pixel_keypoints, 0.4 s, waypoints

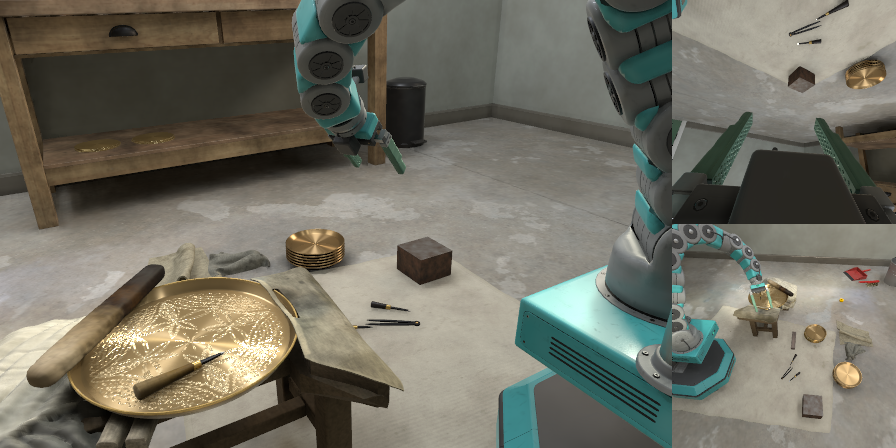R 76 -110 900, 41 40 82, -84 -19 51, 80. Camera 757, -3 -92 -40

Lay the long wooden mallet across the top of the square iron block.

R446366463488458457437446442
